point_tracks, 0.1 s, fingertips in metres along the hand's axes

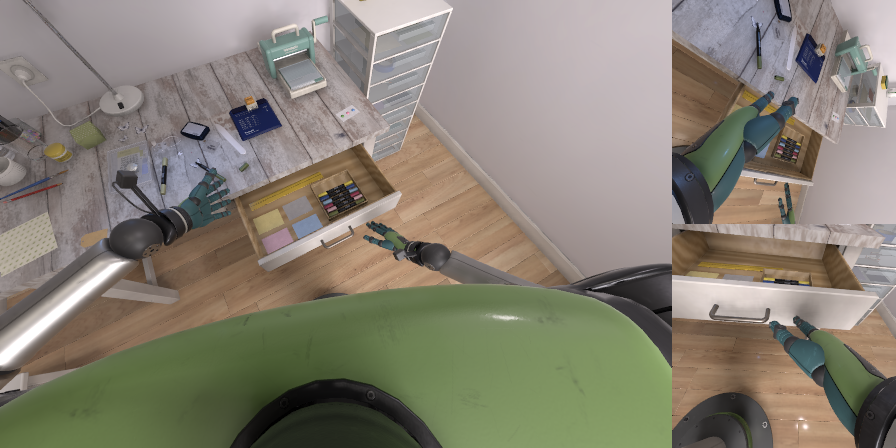R 139 99 799, -46 52 72, -22 -85 48, 48, tips 69 88 87, 34 145 95, 6 156 99, -23 148 93, -50 124 82. L -244 -84 574, 85 -37 38, 48 24 -84, 47, tips 69 -88 87, 34 -146 94, 6 -155 101, -23 -148 93, -50 -124 81. Camera 1427, 0 -39 -92
0: (398.7, 234.9, 0.713)
1: (378.6, 261.0, 0.783)
2: (372.7, 243.1, 0.815)
3 thumb: (0.069, 0.088, 0.087)
4 index: (0.034, 0.145, 0.095)
5 middle: (0.006, 0.156, 0.099)
6 ring: (-0.023, 0.148, 0.093)
7 little: (-0.050, 0.124, 0.082)
10: (182.6, 205.6, 0.529)
11: (237.8, 190.7, 0.546)
12: (234.4, 187.5, 0.603)
13 thumb: (0.069, -0.088, 0.087)
14 index: (0.034, -0.146, 0.094)
15 middle: (0.006, -0.155, 0.101)
16 ring: (-0.023, -0.148, 0.093)
17 little: (-0.050, -0.124, 0.081)

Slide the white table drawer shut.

0: (398.5, 234.9, 0.713)
1: (378.5, 261.0, 0.783)
2: (372.6, 243.1, 0.815)
3 thumb: (0.069, 0.088, 0.086)
4 index: (0.034, 0.146, 0.093)
5 middle: (0.006, 0.157, 0.098)
6 ring: (-0.023, 0.147, 0.094)
10: (182.0, 205.9, 0.529)
11: (237.2, 191.2, 0.546)
12: (233.9, 187.8, 0.603)
13 thumb: (0.068, -0.088, 0.087)
15 middle: (0.005, -0.156, 0.098)
16 ring: (-0.023, -0.147, 0.094)
17 little: (-0.049, -0.124, 0.082)
